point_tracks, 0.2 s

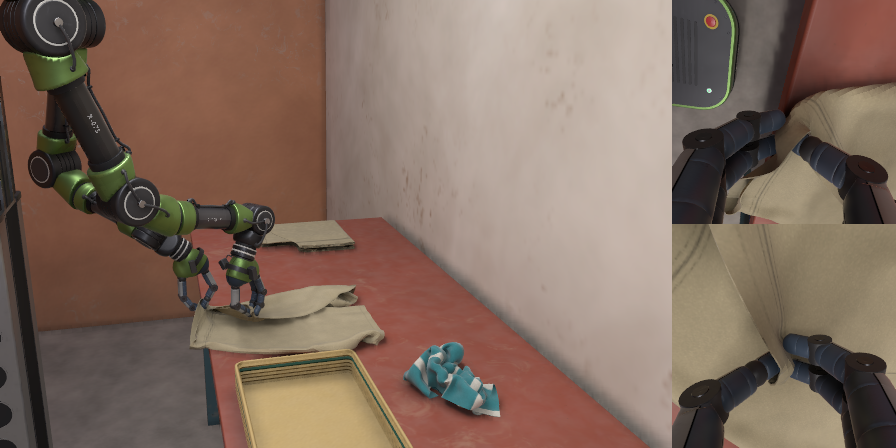R -214 217 1727, 12 90 41, 62 -39 68, 0, tips 0 -6 142, 12 8 145, -12 8 145. L -347 210 1782, 19 95 26, 91 -27 32, 0, tips 0 5 142, 12 -8 145, -12 -8 145. Base. Camera 1539, 0 -96 -28
0: (240.8, 267.7, 1.678)
1: (246.5, 311.8, 1.720)
2: (252.2, 308.0, 1.734)
3: (0.000, -0.006, 0.142)
4: (0.012, 0.008, 0.145)
5: (-0.012, 0.008, 0.145)
10: (189.1, 261.3, 1.751)
11: (204.1, 303.5, 1.785)
12: (196.6, 305.9, 1.779)
13: (0.000, 0.005, 0.142)
14: (0.012, -0.008, 0.145)
15: (-0.012, -0.008, 0.145)
base: (0.000, 0.000, 0.000)

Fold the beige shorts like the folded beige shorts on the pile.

0: (233.1, 268.4, 1.654)
1: (240.0, 312.9, 1.698)
2: (246.3, 309.1, 1.710)
3: (0.000, 0.008, 0.135)
4: (0.012, -0.005, 0.138)
5: (-0.012, -0.005, 0.139)
10: (189.1, 261.2, 1.751)
11: (204.2, 303.5, 1.786)
12: (196.6, 305.9, 1.779)
13: (0.000, -0.009, 0.134)
14: (0.012, 0.005, 0.139)
15: (-0.012, 0.005, 0.139)
